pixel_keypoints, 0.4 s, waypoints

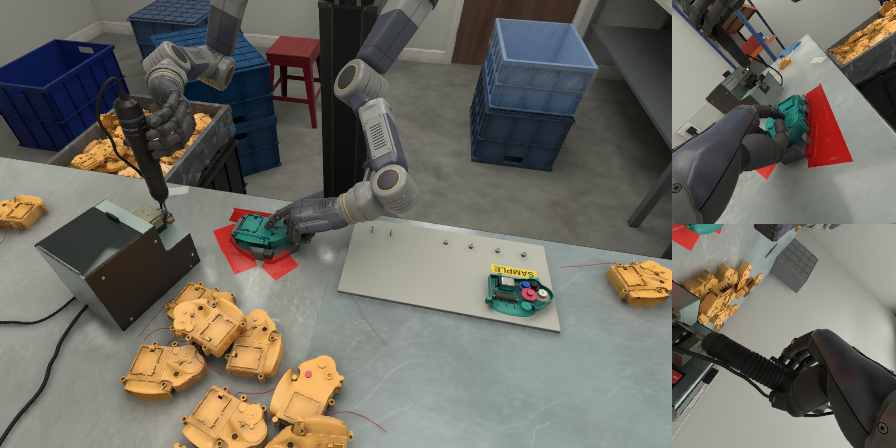R -309 -128 639, -38 70 -60, 92 28 -26, 37, tips 14 21 124, 22 74 126, 4 73 125, -12 73 121, -27 76 109. L -79 31 803, -37 64 67, 93 29 24, 0, tips 32 -78 95, 29 -110 121, 5 -40 64, -10 -37 59, -22 -37 54. Base. Camera 611, 0 -70 -71

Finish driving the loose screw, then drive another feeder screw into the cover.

R353316491297368487318378493t498509498i500495499m500496499r500499500l500500500 L480464507465526507456522507t501500500i500512504m500500500r500500500l500500500 B500500500
